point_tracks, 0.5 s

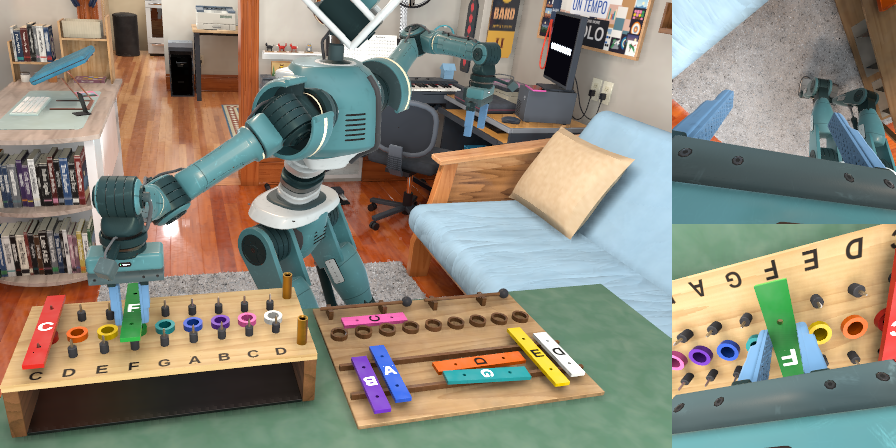R -333 149 946, -6 91 41, -97 5 -25, 29. L 402 -278 1678, -6 91 41, -51 32 -80, 110. Base. Camera 704, 6 -91 -41
0: (124.2, 248.6, 0.897)
1: (146.9, 312.7, 0.953)
2: (115.0, 315.5, 0.940)
10: (480.4, 85.3, 1.628)
11: (466.2, 131.5, 1.626)
12: (480.6, 122.9, 1.729)
base: (0.000, 0.000, 0.000)

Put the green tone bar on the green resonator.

0: (123.7, 248.9, 0.896)
1: (143.8, 312.8, 0.952)
2: (117.1, 315.1, 0.941)
10: (480.4, 85.3, 1.629)
11: (466.2, 131.5, 1.626)
12: (480.6, 122.9, 1.729)
